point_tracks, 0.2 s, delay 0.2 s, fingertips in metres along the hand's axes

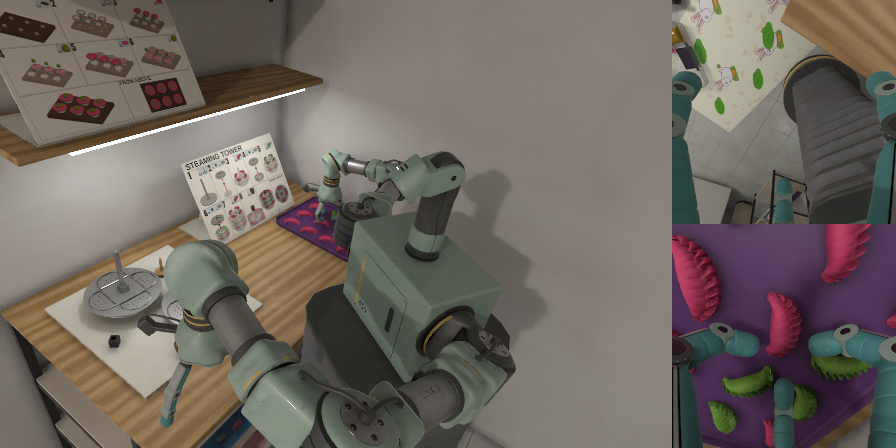R -37 -23 1621, -13 83 54, 57 -39 72, 46, tips 0 -31 133, 27 15 133, -27 15 133. L -206 257 688, -12 83 55, -43 -54 72, 142, tips 0 82 147, 71 -41 147, -71 -41 147. Base. Camera 1721, 13 -83 -55
0: (329.2, 189.9, 1.555)
1: (320.4, 220.3, 1.597)
2: (330.4, 213.9, 1.644)
3 thumb: (0.000, -0.031, 0.133)
4 index: (0.027, 0.015, 0.133)
5 middle: (-0.027, 0.015, 0.133)
10: (205.5, 330.0, 0.623)
11: (198.8, 343.5, 0.747)
12: (220.7, 424.5, 0.630)
13 thumb: (0.000, 0.082, 0.147)
14 index: (0.071, -0.041, 0.147)
15 middle: (-0.071, -0.041, 0.147)
base: (0.000, 0.000, 0.000)

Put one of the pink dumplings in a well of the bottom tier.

0: (327.5, 191.6, 1.562)
1: (318.8, 222.0, 1.603)
2: (328.9, 215.4, 1.651)
10: (205.5, 330.1, 0.623)
11: (198.8, 343.6, 0.747)
12: (220.6, 424.6, 0.630)
